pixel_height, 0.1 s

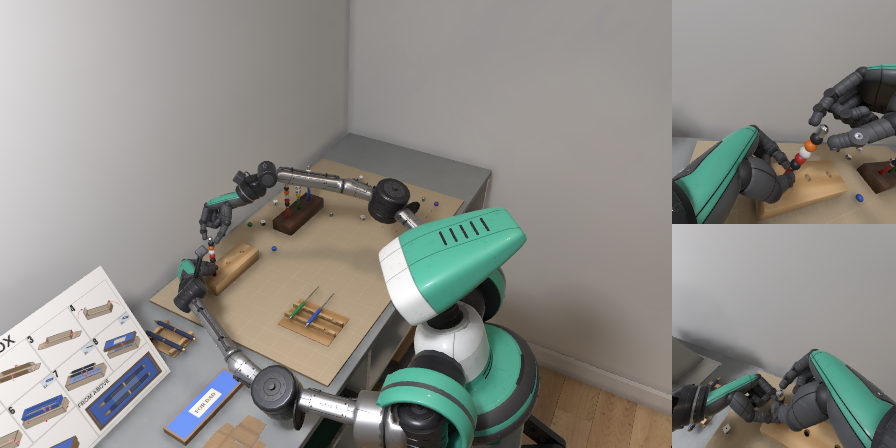R -319 921 1216, -25 81 -53, -91 0 42, 10, tips 15 29 125, 15 64 125, 7 43 74, -10 40 66, -21 39 60. L -329 1014 1206, 45 50 74, 86 0 -52, 0, tips 16 -37 123, 17 -55 126, 6 -45 62, -10 -43 56, -22 -42 51. Base. Camera 1092, 0 58 81, 100 -1 0

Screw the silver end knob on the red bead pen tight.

R210236170500501499494t500506500i500496500m500500500r500500500l500500500 L210266078t503476490i503524488m500500500r500501500l500500500 B500500500
